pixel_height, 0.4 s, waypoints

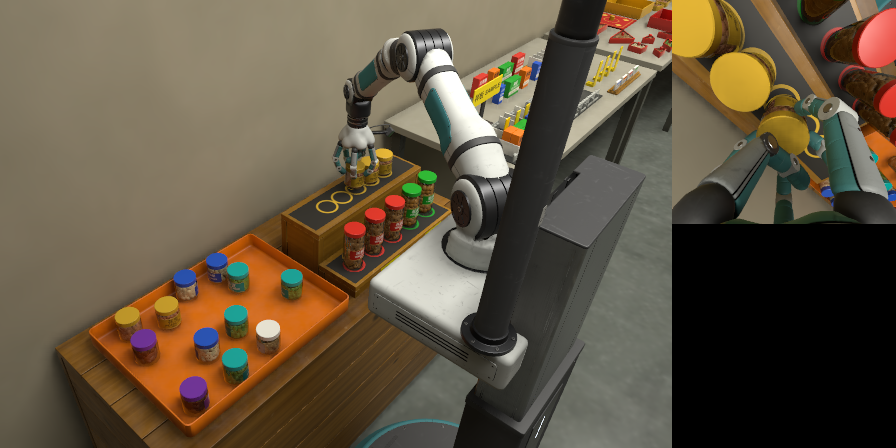R 89 915 1470, 1 100 0, -69 1 -73, 48, tips 0 28 100, 34 -13 148, 21 27 147, -20 27 147, -34 -12 149. Base. Camera 1141, 2 61 79, 100 -4 0

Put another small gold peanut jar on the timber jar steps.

R355172209500497501486t500500501i482506493m496494497r505494498l517505494 B500500500
